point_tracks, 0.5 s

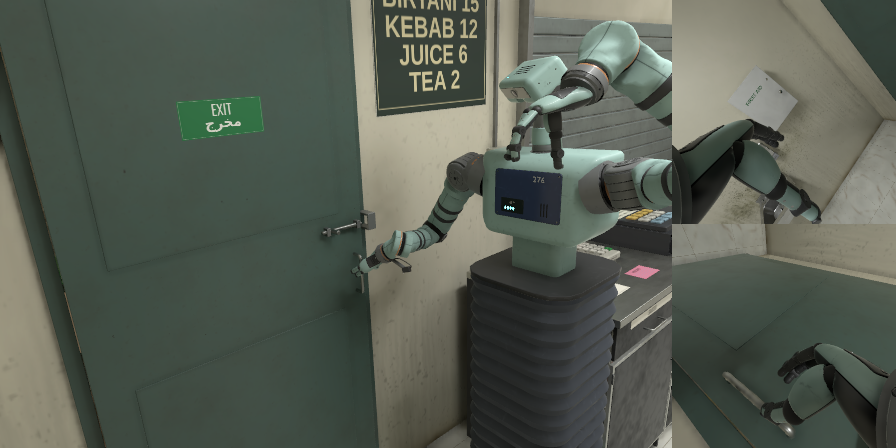R 97 159 1517, -12 29 95, -91 36 -23, 38, tips 13 14 105, 18 65 105, 4 65 105. L 301 -98 668, -14 98 12, 90 8 43, 81, tips 13 10 103, 18 -89 104, 3 -89 105. Camera 1621, -8 -96 -27
0: (370.3, 262.2, 1.403)
1: (370.9, 266.4, 1.524)
2: (355.6, 272.9, 1.510)
3: (0.013, 0.014, 0.105)
4: (0.018, 0.065, 0.105)
5: (0.004, 0.065, 0.105)
10: (550.8, 76.3, 0.654)
11: (558.0, 162.3, 0.689)
12: (510.4, 152.8, 0.646)
13: (0.013, 0.010, 0.103)
14: (0.018, -0.089, 0.104)
15: (0.003, -0.089, 0.105)

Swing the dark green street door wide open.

0: (367.5, 267.2, 1.462)
1: (368.1, 270.0, 1.582)
2: (355.2, 274.9, 1.573)
3: (0.013, 0.019, 0.105)
4: (0.018, 0.061, 0.105)
5: (0.004, 0.060, 0.105)
10: (550.5, 76.1, 0.654)
11: (557.7, 162.1, 0.690)
12: (510.3, 152.6, 0.647)
